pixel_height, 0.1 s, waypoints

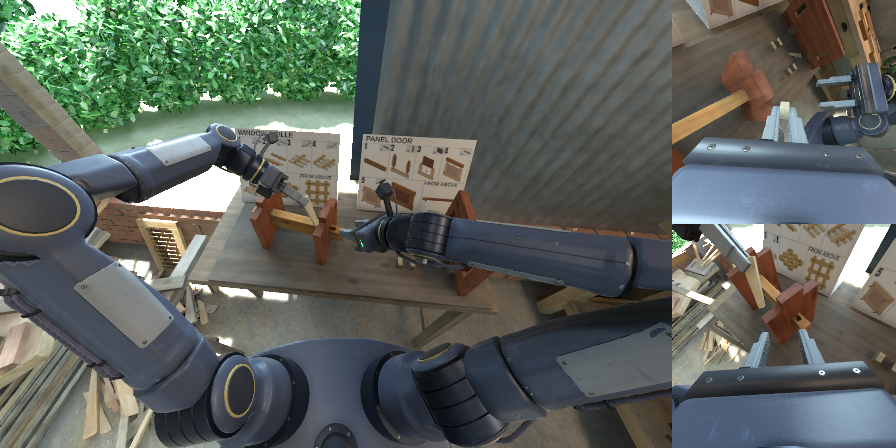R 40 452 346, -53 64 56, 78 11 62, 42. L -89 425 420, 74 67 -8, 44 -57 -69, 11. Base. Camera 718, 0 78 62, 100 0 0

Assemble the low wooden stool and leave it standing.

R359229259500500500500 L295200292511503503489
